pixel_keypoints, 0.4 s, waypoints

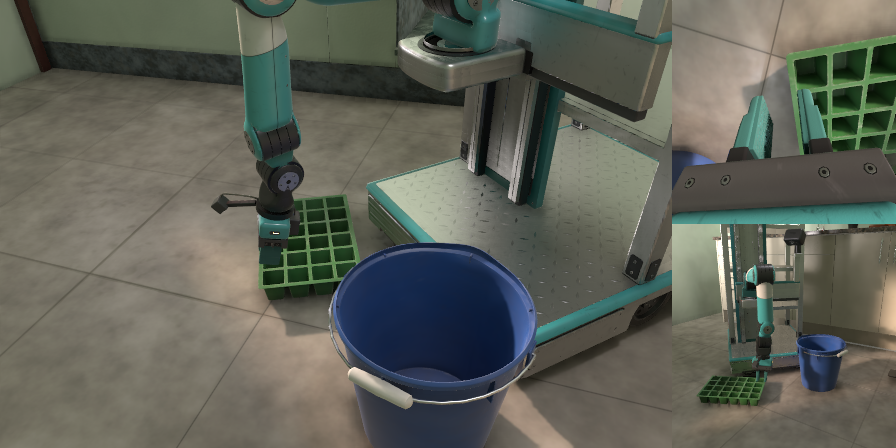R -129 54 1056, -17 78 60, -12 -62 78, 27. Camera 803, -5 -81 -58

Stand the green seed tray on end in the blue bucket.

R429538527436599555435569545
